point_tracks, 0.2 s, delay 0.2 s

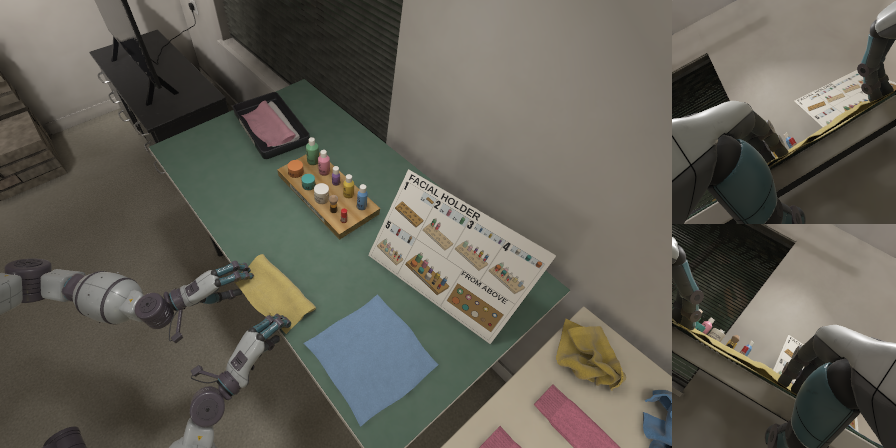R -162 298 1116, 58 -19 79, 35 -82 -45, 51, tips 21 22 153, 30 93 155, 6 93 155. L -286 180 1216, 76 -1 65, -46 71 54, 65, tips 21 -15 153, 30 -101 155, 6 -101 154. Base. Camera 1054, -1 -60 -80
0: (243.9, 348.9, 1.021)
1: (273.2, 338.9, 1.132)
2: (280.3, 321.0, 1.101)
3: (0.021, 0.022, 0.153)
4: (0.030, 0.093, 0.155)
5: (0.006, 0.093, 0.155)
10: (202.0, 286.8, 1.137)
11: (236.0, 291.1, 1.239)
12: (245.4, 273.5, 1.193)
13: (0.021, -0.015, 0.153)
14: (0.030, -0.101, 0.155)
15: (0.006, -0.101, 0.154)
base: (0.000, 0.000, 0.000)

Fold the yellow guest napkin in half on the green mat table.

0: (242.9, 348.2, 1.014)
1: (272.5, 338.2, 1.125)
2: (279.6, 320.4, 1.094)
3: (0.021, 0.023, 0.153)
4: (0.030, 0.093, 0.154)
10: (202.2, 285.2, 1.131)
11: (236.3, 289.6, 1.232)
12: (245.6, 272.0, 1.187)
13: (0.022, -0.015, 0.153)
14: (0.030, -0.099, 0.155)
15: (0.006, -0.100, 0.154)
